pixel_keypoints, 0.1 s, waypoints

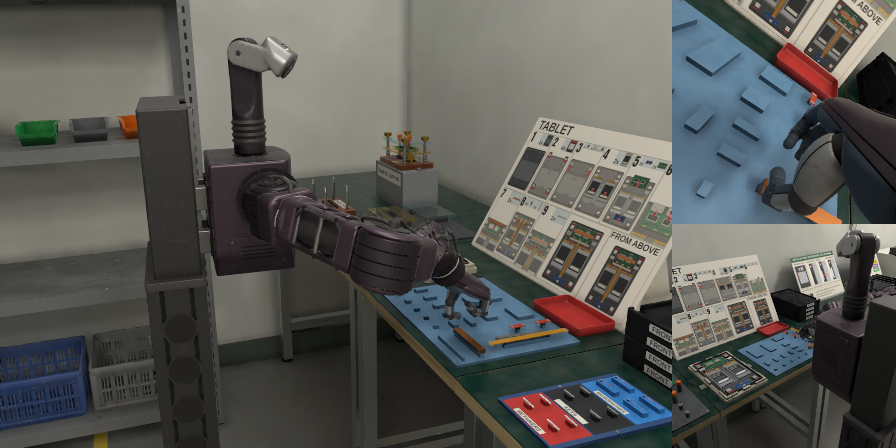R 247 180 1251, -1 92 40, 97 -9 23, 12, tips 14 22 91, 14 57 92, 6 37 62, -8 34 55, -18 33 50. Base. Camera 565, -2 -96 -28

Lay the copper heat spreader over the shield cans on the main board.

R637574463625662463638660462t500499500i500500500m500500499r500500500l500500499 B500500500
